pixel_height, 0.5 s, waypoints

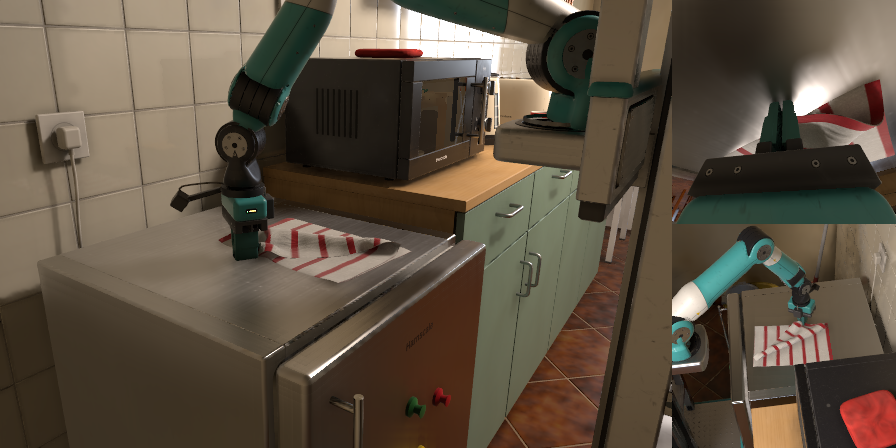R -152 325 853, -2 100 4, -41 -4 91, 3. Camera 339, 0 31 95, 100 -1 0

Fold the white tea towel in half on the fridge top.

R245248016500502500503
